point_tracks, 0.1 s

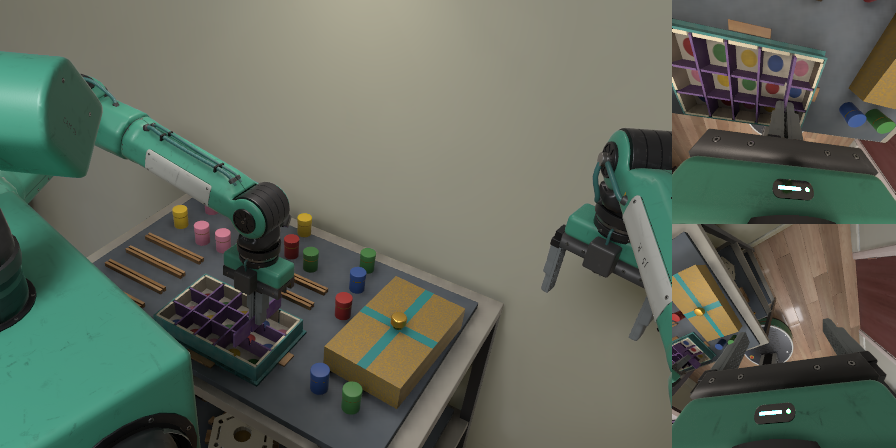R 327 103 822, -5 82 58, 72 43 -55, 110. L -133 155 1096, -8 84 53, 85 33 -40, 2. Base. Camera 858, 5 -81 -58
0: (620.2, 227.0, 0.753)
1: (545.6, 278.9, 0.858)
2: (641.0, 330.0, 0.787)
10: (257.9, 256.4, 1.032)
11: (261.9, 316.6, 1.091)
12: (251.4, 311.6, 1.100)
base: (0.000, 0.000, 0.000)

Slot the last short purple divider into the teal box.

0: (620.1, 227.0, 0.753)
1: (545.7, 279.0, 0.858)
2: (641.0, 330.0, 0.787)
10: (258.6, 256.8, 1.032)
11: (261.5, 316.6, 1.092)
12: (251.9, 311.9, 1.100)
